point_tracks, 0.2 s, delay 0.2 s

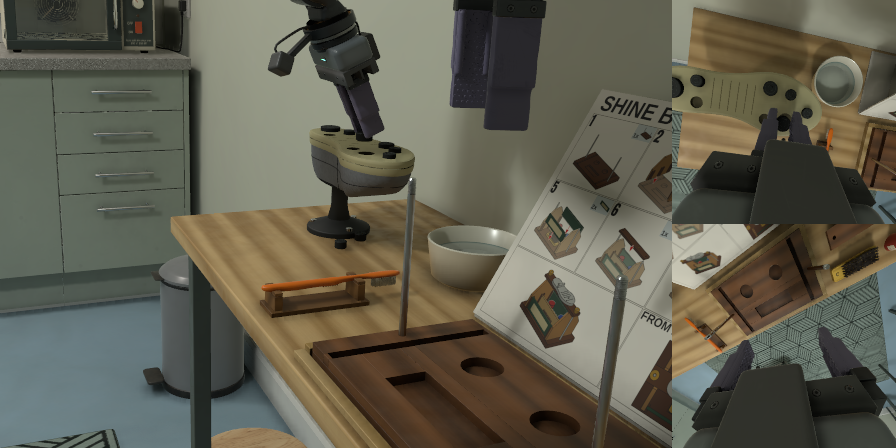R 110 -89 588, -4 96 28, 8 28 -96, 94. L 43 -137 1100, 35 83 42, 40 28 -88, 20. Base. Camera 367, 4 -96 -28
0: (501.2, -74.5, 0.554)
1: (466.7, 90.4, 0.642)
2: (508.0, 112.3, 0.533)
10: (335.3, 41.4, 1.049)
11: (372.8, 125.5, 1.083)
12: (360.1, 120.6, 1.118)
base: (0.000, 0.000, 0.000)

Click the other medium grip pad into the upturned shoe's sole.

0: (500.7, -73.9, 0.554)
1: (466.1, 90.8, 0.642)
2: (507.3, 112.7, 0.534)
10: (338.8, 44.6, 1.047)
11: (372.9, 127.6, 1.089)
12: (366.5, 125.1, 1.106)
